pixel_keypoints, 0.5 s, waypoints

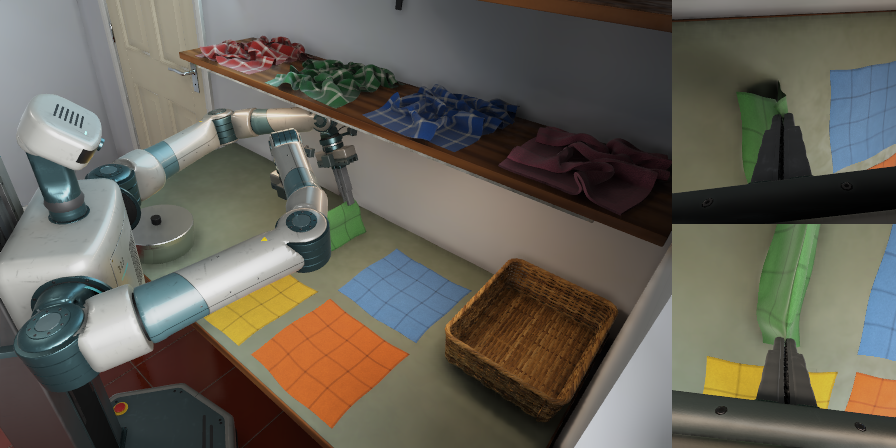R -98 8 1277, 10 78 61, 74 35 -57, 2. L 39 -71 1400, 28 91 29, 69 2 -73, 2. Base. Camera 1647, 4 -81 -58

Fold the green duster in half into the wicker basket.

R462442470472493472475495475 L501400494521453480518455476 B500500500
